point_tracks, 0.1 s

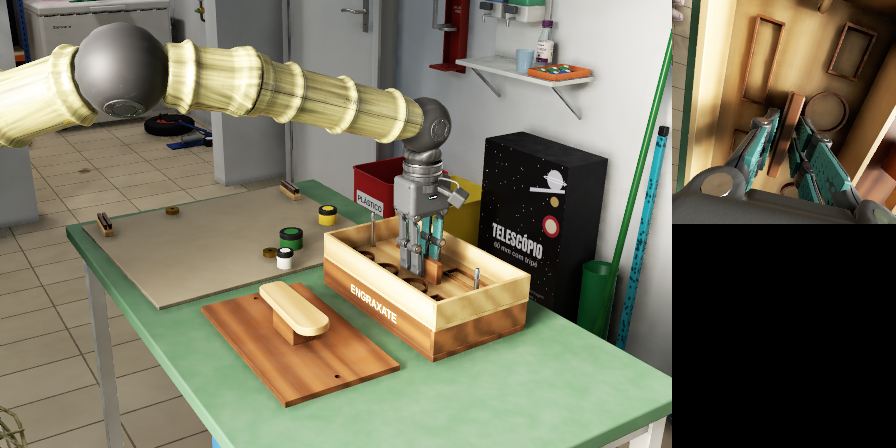R 142 58 1316, 2 93 36, -85 20 -49, 24. Camera 633, 0 -93 -37
0: (421.1, 190.2, 1.272)
1: (429.8, 254.7, 1.326)
2: (409.0, 260.6, 1.305)

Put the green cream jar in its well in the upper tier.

0: (421.8, 173.9, 1.261)
1: (430.3, 239.5, 1.316)
2: (409.4, 245.2, 1.294)
